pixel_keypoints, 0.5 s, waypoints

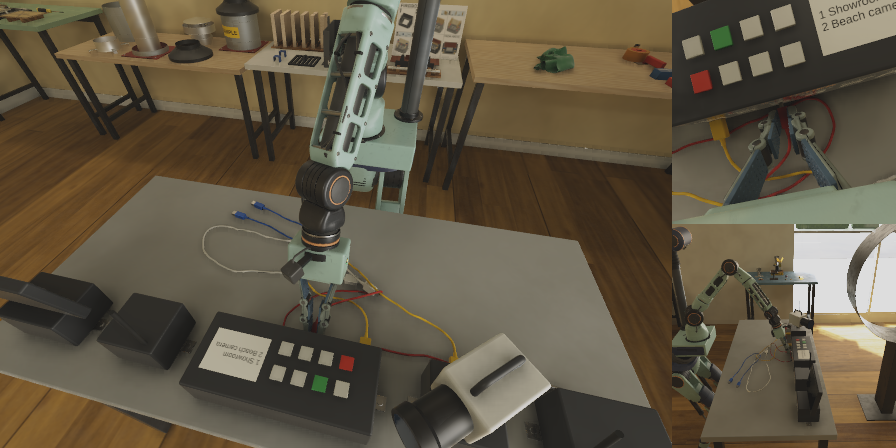R -41 193 578, -8 90 42, -97 -16 16, 13. Base. Camera 1398, 0 -70 -72

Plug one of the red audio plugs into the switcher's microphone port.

R479581481481664479470661476 B500500500
